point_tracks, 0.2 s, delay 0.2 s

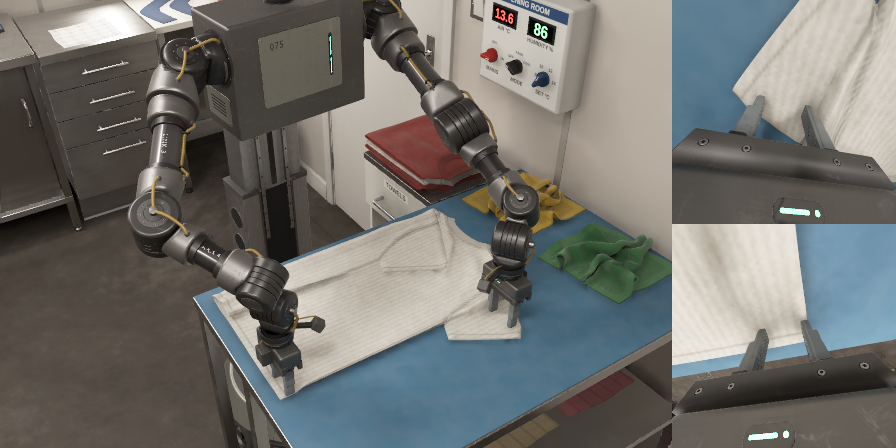R -110 325 1491, 4 81 58, 51 48 -72, 46. L 377 204 1625, 4 82 57, -51 -48 72, 52. Base. Camera 1959, -4 -81 -58
0: (277.0, 337.7, 1.421)
1: (275.0, 369.4, 1.515)
2: (289.4, 389.7, 1.467)
10: (506.6, 271.7, 1.556)
11: (491.0, 304.1, 1.651)
12: (512.5, 322.2, 1.599)
base: (0.000, 0.000, 0.000)

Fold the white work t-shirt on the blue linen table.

0: (277.1, 339.6, 1.424)
1: (275.1, 371.1, 1.517)
2: (289.5, 391.5, 1.470)
10: (506.0, 273.8, 1.560)
11: (490.8, 306.4, 1.654)
12: (511.4, 323.8, 1.604)
